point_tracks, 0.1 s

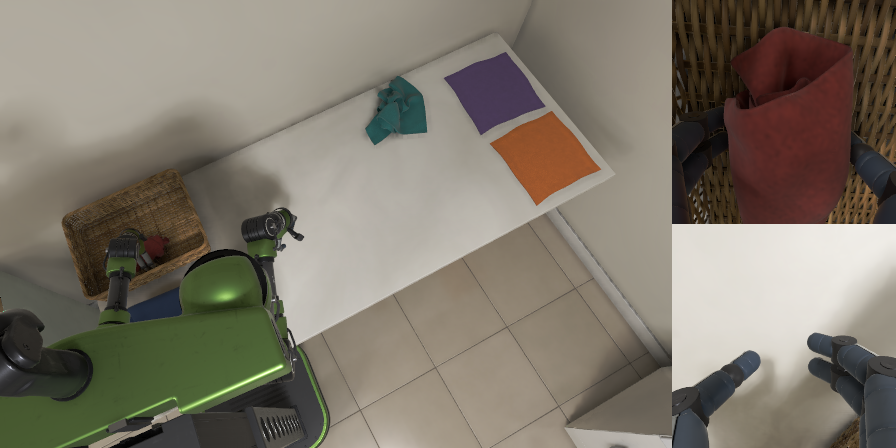R -160 40 1512, 3 36 93, -53 80 -29, 39, tips 0 -28 145, 12 27 147, -12 27 147. L -640 100 1628, 4 36 93, -43 -83 34, 86, tips 0 52 145, 12 -51 147, -12 -51 147. Base. Camera 1560, -3 -36 -93
0: (278.9, 221.6, 1.400)
1: (289.4, 228.1, 1.521)
2: (279.0, 243.1, 1.503)
3: (0.000, -0.028, 0.145)
4: (0.012, 0.027, 0.147)
5: (-0.012, 0.027, 0.147)
10: (131.2, 240.9, 1.516)
11: (141.9, 239.3, 1.646)
12: (151.2, 265.9, 1.610)
13: (0.000, 0.052, 0.145)
14: (0.012, -0.051, 0.147)
15: (-0.012, -0.051, 0.147)
base: (0.000, 0.000, 0.000)

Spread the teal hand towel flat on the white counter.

3: (0.000, -0.029, 0.145)
5: (-0.012, 0.028, 0.147)
10: (131.0, 240.4, 1.517)
11: (141.0, 236.9, 1.649)
12: (151.6, 267.4, 1.608)
13: (0.000, 0.060, 0.145)
14: (0.012, -0.059, 0.146)
15: (-0.012, -0.059, 0.147)
